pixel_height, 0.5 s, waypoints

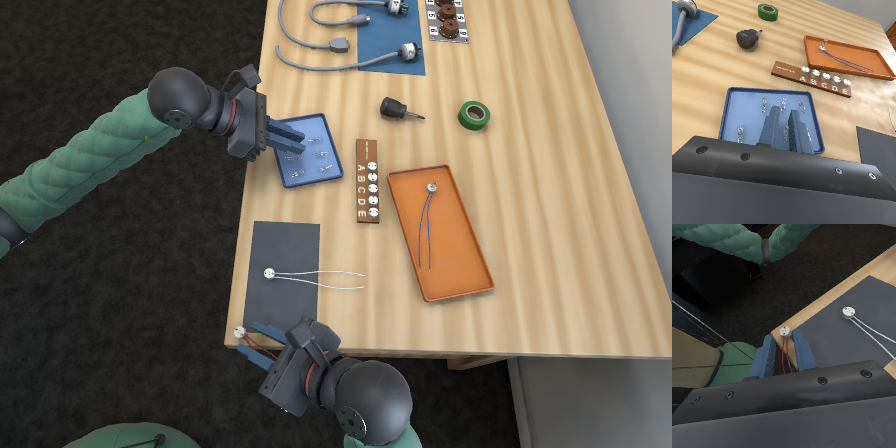R -67 611 94, -73 55 40, 48 0 88, 26. L -19 599 439, 85 53 6, 7 0 -100, 14. Camera 643, 8 90 42, 100 -9 0

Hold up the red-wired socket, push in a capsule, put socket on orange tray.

R242333017500495500500 L311149019499501499500
